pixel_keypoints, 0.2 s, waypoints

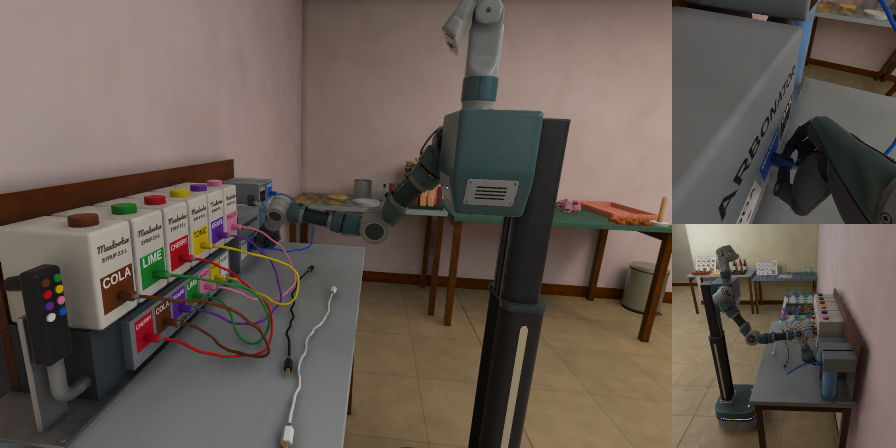R -295 94 1333, -54 83 14, 10 -10 99, 2, tips 15 33 106, 18 57 110, 7 45 63, -10 43 56, -22 41 51. Base. Camera 1290, 3 -97 -23

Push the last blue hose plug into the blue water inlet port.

R436496501419537504419536496t503508495i502491492m500499505r500499502l501499501 B500500501
